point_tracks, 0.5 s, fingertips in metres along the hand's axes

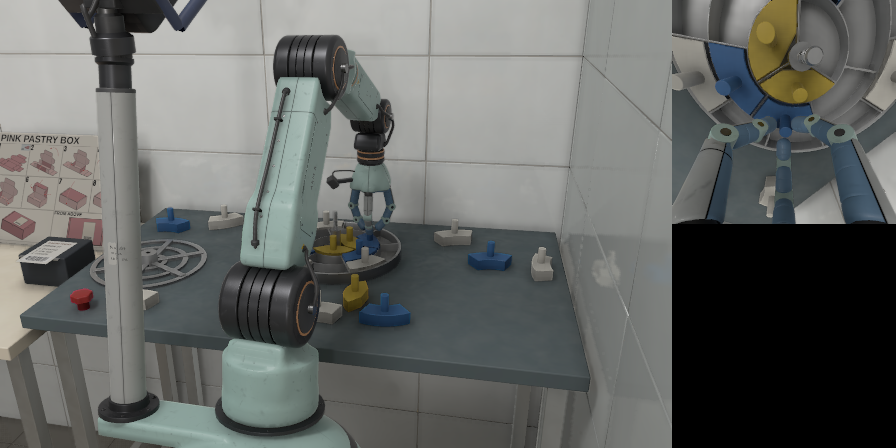R 78 4 1415, 2 93 37, 17 -36 92, 21, tips 0 -18 146, 16 9 146, -17 9 146. Base. Camera 600, -2 -93 -37
0: (369.7, 173.9, 1.371)
1: (368.4, 228.1, 1.396)
2: (370.5, 221.4, 1.434)
3 thumb: (0.000, -0.018, 0.146)
4 index: (0.016, 0.009, 0.146)
5 middle: (-0.017, 0.009, 0.146)
base: (0.000, 0.000, 0.000)

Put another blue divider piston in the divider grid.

0: (408.1, 158.9, 1.330)
1: (409.3, 215.8, 1.351)
2: (404.1, 207.6, 1.398)
3 thumb: (0.000, -0.024, 0.147)
4 index: (0.021, 0.012, 0.147)
5 middle: (-0.021, 0.011, 0.147)
